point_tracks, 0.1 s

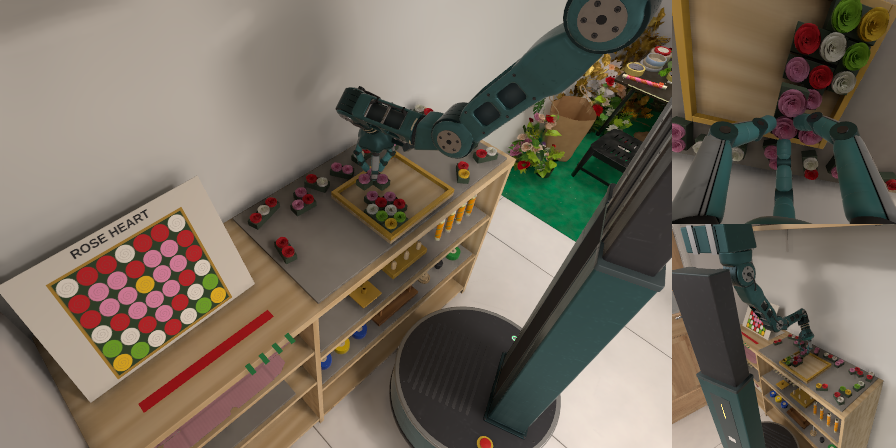R 103 -148 1278, 0 65 76, -88 35 -30, 25, tips 0 -19 152, 19 11 152, -18 11 153. Base. Camera 1731, 0 -65 -76
0: (375.3, 133.4, 1.188)
1: (379.7, 166.0, 1.285)
2: (365.5, 171.2, 1.272)
3: (0.000, -0.019, 0.152)
4: (0.019, 0.011, 0.152)
5: (-0.018, 0.011, 0.153)
base: (0.000, 0.000, 0.000)

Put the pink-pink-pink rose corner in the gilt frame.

0: (374.7, 134.6, 1.196)
1: (376.8, 167.8, 1.291)
2: (367.2, 171.2, 1.282)
3: (0.000, -0.004, 0.145)
4: (0.000, 0.000, 0.142)
5: (0.003, -0.002, 0.141)
